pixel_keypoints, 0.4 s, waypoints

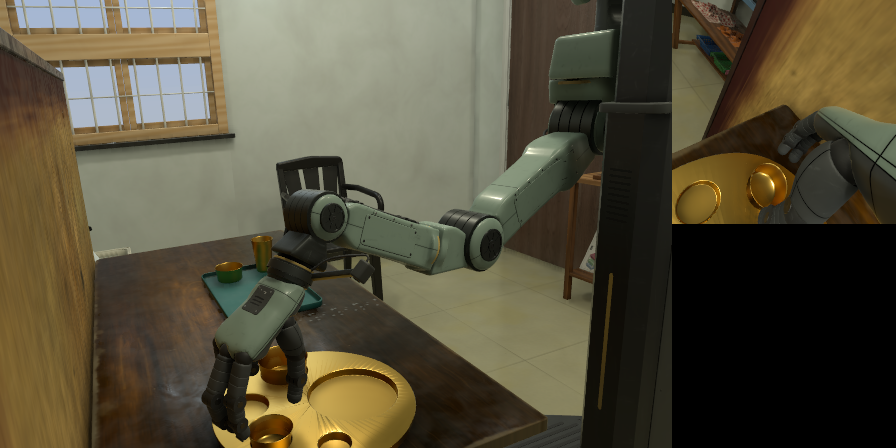R -91 239 677, 5 97 25, -71 21 -67, 73, tips 20 10 149, 31 102 150, 8 102 150, -13 48 79. Base. Camera 1185, -5 -97 -25

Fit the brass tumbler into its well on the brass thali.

R419606487456713490396759485t500499500i500500500m500500500r500500500 B500500500
